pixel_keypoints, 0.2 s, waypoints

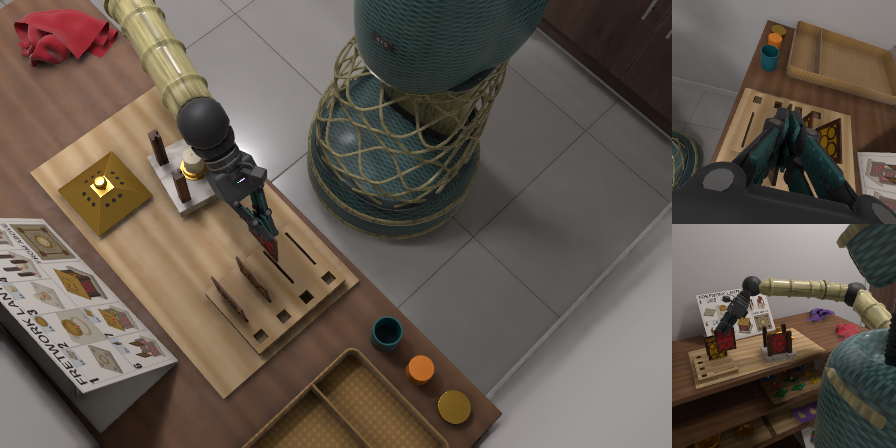R -134 6 1413, 39 76 52, -76 59 -29, 3. Camera 1506, 6 -38 -92

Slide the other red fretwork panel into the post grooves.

R377396488413469489405477490
